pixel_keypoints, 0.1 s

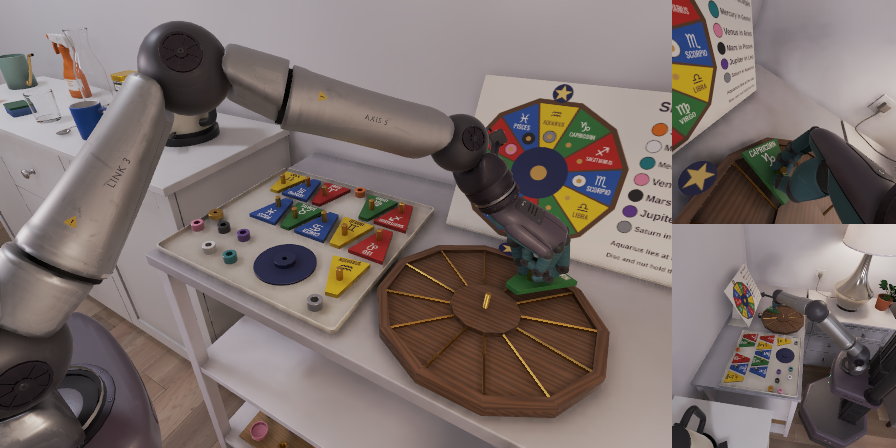R 300 70 604, 16 79 59, 84 21 -50, 3, tips 15 37 125, 24 54 126, 6 57 125, -10 41 59, -22 40 54. Base. Camera 462, -3 -84 -55

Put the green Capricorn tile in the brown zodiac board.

R705474501687566499699570503t502506499i499497499m500497499r500500500l500500500 B500500500
